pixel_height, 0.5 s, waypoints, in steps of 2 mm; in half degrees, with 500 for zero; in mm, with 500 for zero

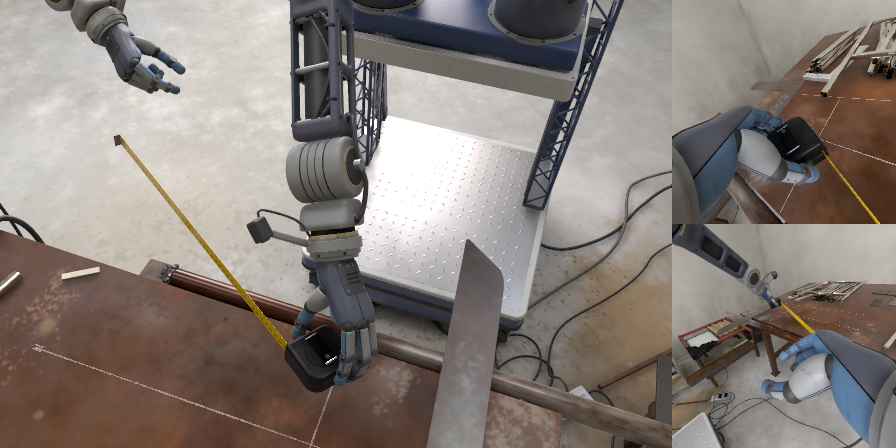R -258 594 805, 82 57 0, 0 0 -100, 21, tips 13 18 104, 13 66 105, 6 37 63, -8 34 55. L -21 658 353, -33 88 -34, -62 7 78, 65, tips 18 -1 105, 16 -79 106, 2 -79 106, -11 -76 102. Camera 1470, 0 77 64, 100 1 0

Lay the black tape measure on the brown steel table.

R185024473500501500498t500500500i500495500m500500499r500500499 L292410386501466503485t496483500i501507501m500507500r500502500
